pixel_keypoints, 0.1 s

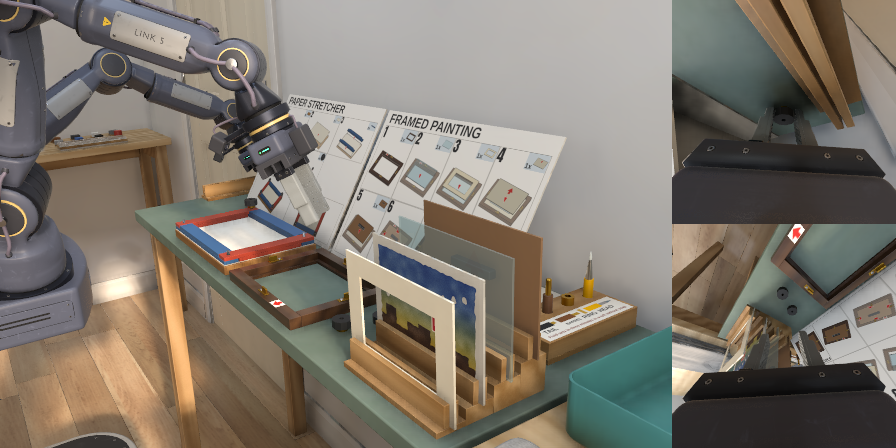R -30 -19 904, 45 88 17, 26 -31 92, 42. L -166 -99 1722, 51 84 20, 15 -31 94, 28. Base. Camera 440, -5 -95 -31

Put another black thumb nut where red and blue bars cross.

R438364500 L414386500439442492437445508 B500500500
